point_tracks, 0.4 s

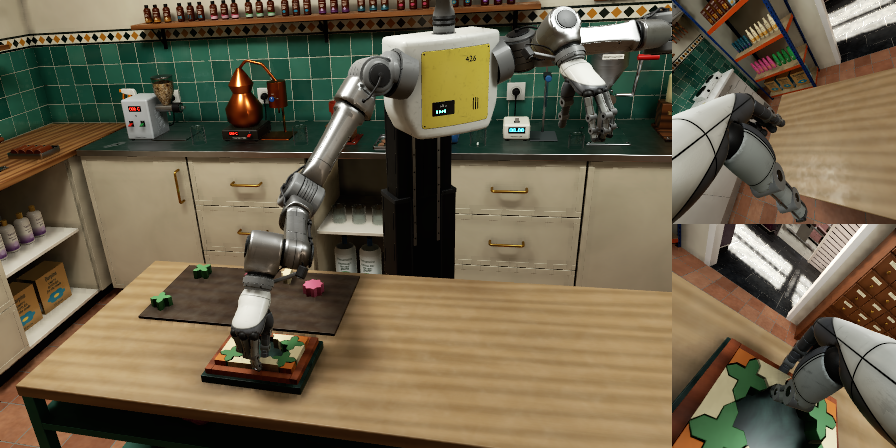R -157 285 1228, 8 91 40, -32 40 -86, 6, tips 16 35 134, 17 67 135, 7 48 68, -11 46 60. L 537 -211 1304, 7 91 40, -34 -36 87, 104, tips 9 10 133, 25 -112 135, 6 -113 135, -11 -113 131. Base. Camera 1631, -7 -91 -40
0: (252.5, 310.2, 1.180)
1: (262.8, 355.5, 1.240)
2: (257.4, 363.1, 1.217)
3: (0.016, 0.035, 0.134)
4: (0.017, 0.067, 0.135)
5: (0.007, 0.048, 0.068)
6: (-0.011, 0.046, 0.060)
10: (582.6, 72.8, 1.255)
11: (558.4, 121.9, 1.357)
12: (597.5, 134.1, 1.250)
13: (0.009, 0.010, 0.133)
14: (0.025, -0.112, 0.135)
15: (0.006, -0.113, 0.135)
16: (-0.011, -0.113, 0.131)
base: (0.000, 0.000, 0.000)

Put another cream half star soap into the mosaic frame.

0: (252.3, 310.6, 1.180)
1: (263.0, 355.2, 1.242)
2: (256.8, 364.1, 1.215)
3: (0.016, 0.031, 0.133)
4: (0.017, 0.072, 0.135)
10: (582.7, 72.9, 1.255)
11: (558.5, 122.0, 1.357)
12: (597.7, 134.2, 1.250)
